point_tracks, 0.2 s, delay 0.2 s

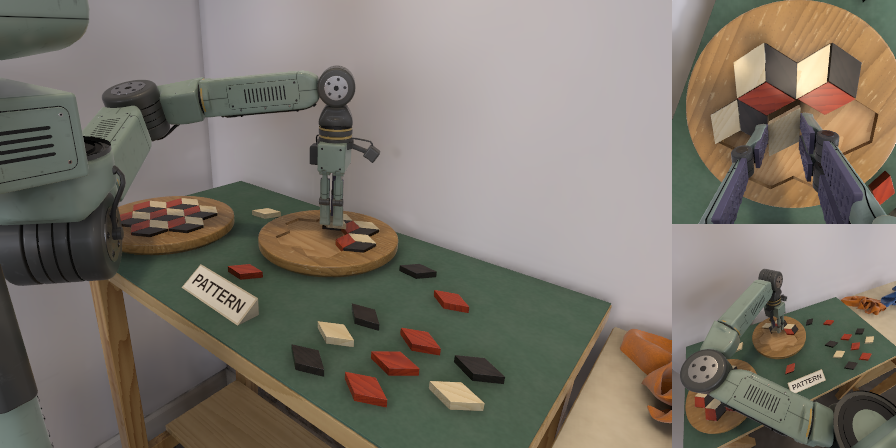R -5 -23 946, -3 92 38, -17 37 -91, 33. Base. Camera 1270, 3 -92 -38
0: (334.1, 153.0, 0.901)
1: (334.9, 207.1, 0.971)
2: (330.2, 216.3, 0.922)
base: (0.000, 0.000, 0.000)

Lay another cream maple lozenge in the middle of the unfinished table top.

0: (334.1, 157.1, 0.903)
1: (334.6, 211.3, 0.970)
2: (330.5, 219.4, 0.928)
